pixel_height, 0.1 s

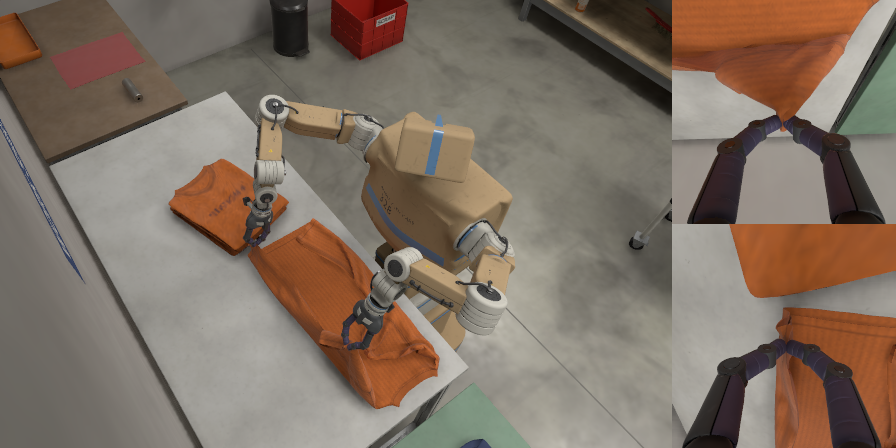R -222 1459 956, -20 97 -15, 78 25 58, 0, tips 0 -5 146, 0 9 146. L 75 1347 566, -38 88 -28, 59 0 -81, 0, tips 0 7 148, 0 -9 148. Base. Camera 1558, 2 82 58, 100 -3 0

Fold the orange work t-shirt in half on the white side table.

R255241099t500533477i500456467 L350342211500499499500t500480489i500527486 B500500500
